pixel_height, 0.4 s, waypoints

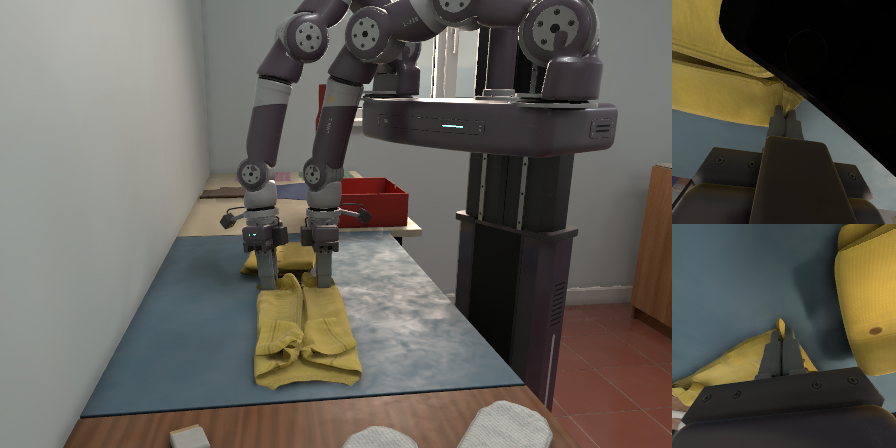R -131 387 1008, 11 98 -14, 29 10 95, 6. L -22 388 1023, 1 100 -5, -14 5 99, 5. Base. Camera 403, 0 25 97, 100 -1 0

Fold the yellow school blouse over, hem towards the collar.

R269279022500500500498 L323278021500501500495 B500500500
